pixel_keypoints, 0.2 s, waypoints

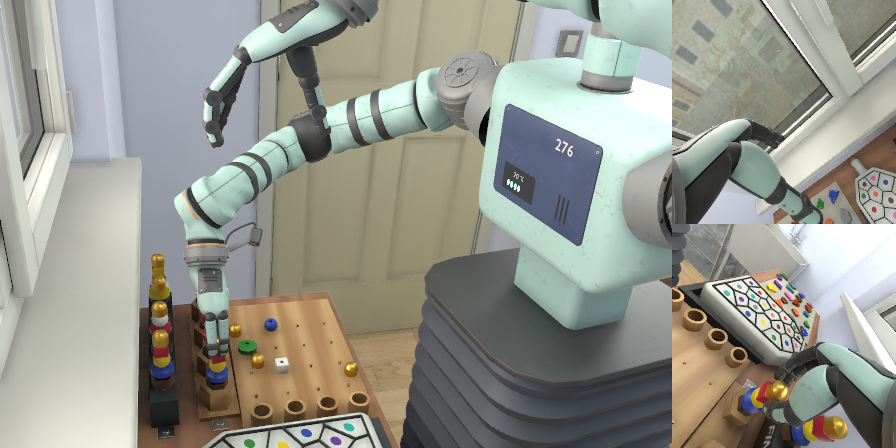R -177 175 919, -7 89 46, 18 46 -87, 26, tips 12 20 104, 20 59 105, 5 59 105. L -58 -85 548, -8 89 45, 92 -10 37, 81, tips 13 10 103, 18 -89 104, 3 -90 105. Base. Camera 705, 8 -89 -45

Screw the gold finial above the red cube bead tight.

R380572499374660497388688501t500500500i500500500m500500500 L438145499 B500500500
